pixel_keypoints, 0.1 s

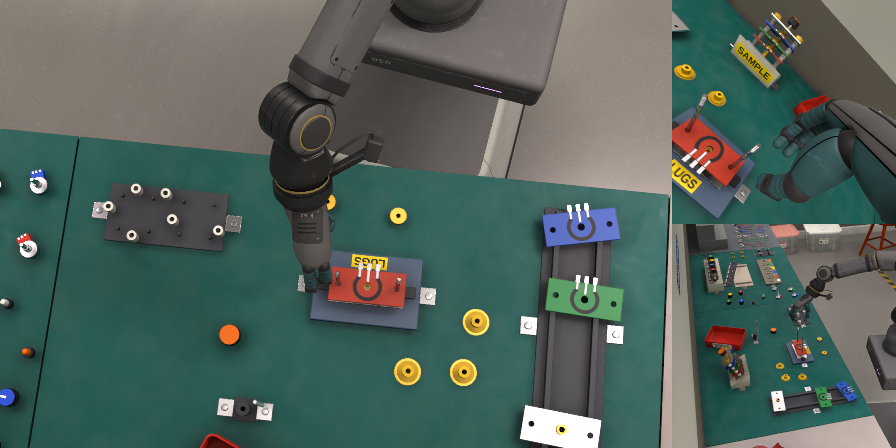R -14 38 1225, 10 23 97, -6 97 -23, 29, tips 13 19 104, 18 59 105, 4 60 105. Base. Camera 1344, -1 -21 -98

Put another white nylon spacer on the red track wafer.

R412487521428498519433548519t500503500i500496500m500495500
